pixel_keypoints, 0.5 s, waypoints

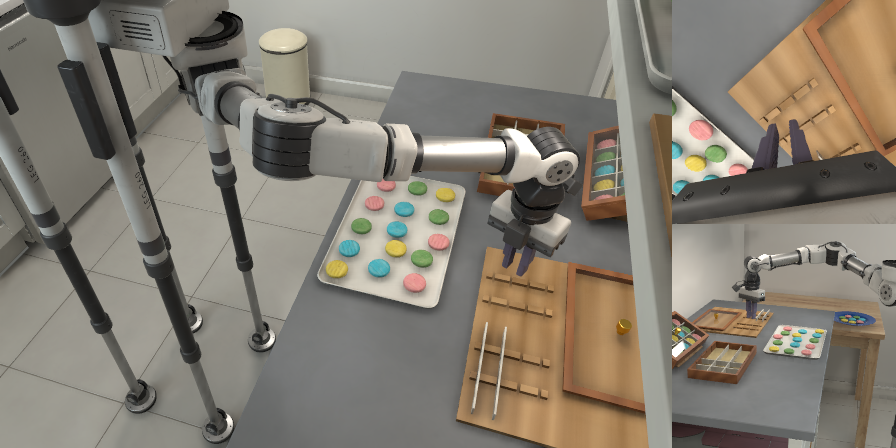R 302 67 918, 2 72 69, 72 47 -51, 16. Base. Camera 758, -2 -72 -69

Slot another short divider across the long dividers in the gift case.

R686612356656683366681693375
